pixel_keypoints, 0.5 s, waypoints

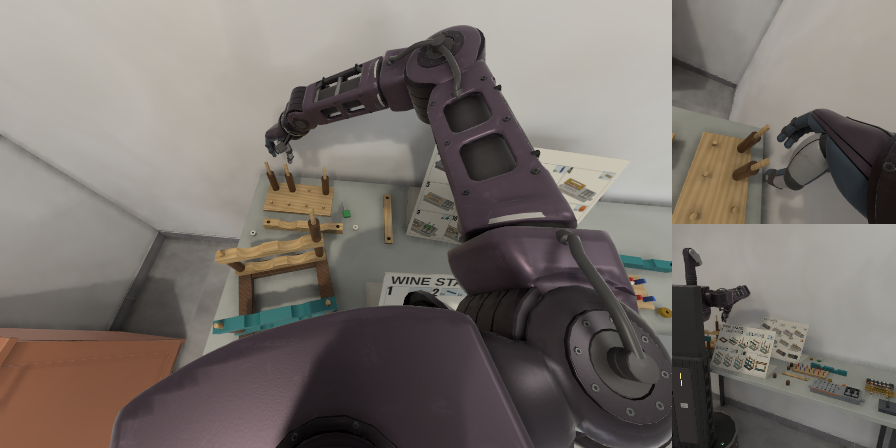R -150 -191 628, 0 46 89, -82 -51 27, 38, tips 13 14 104, 20 65 105, 5 65 105, -8 34 56, -18 33 50. Base. Camera 647, 0 -45 -89

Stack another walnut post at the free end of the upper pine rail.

R440364576457420565442407563t500501500i500500500r500501499l500500500 B500500500
